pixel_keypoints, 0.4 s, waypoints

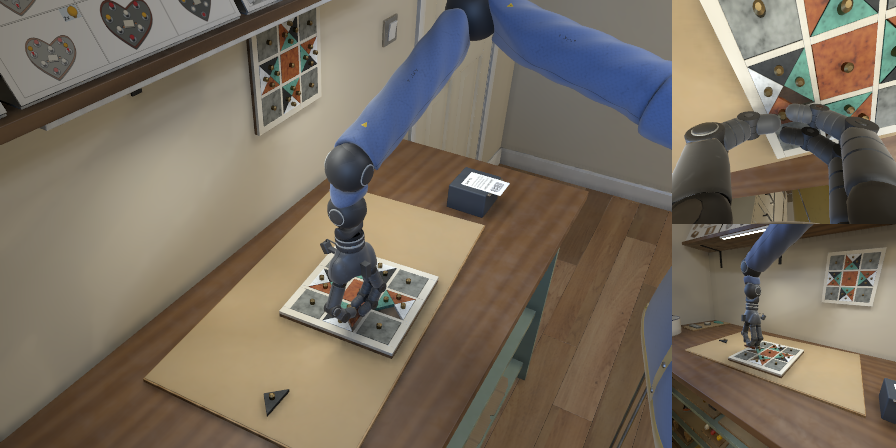R 45 191 1349, 9 84 54, 75 -42 52, 1, tips 0 -15 159, 15 11 161, -15 6 159. Base. Camera 1004, -1 -81 -58

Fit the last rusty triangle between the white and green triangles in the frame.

R515569511518636512523631510t500505498i500495497m500501500 B500500500
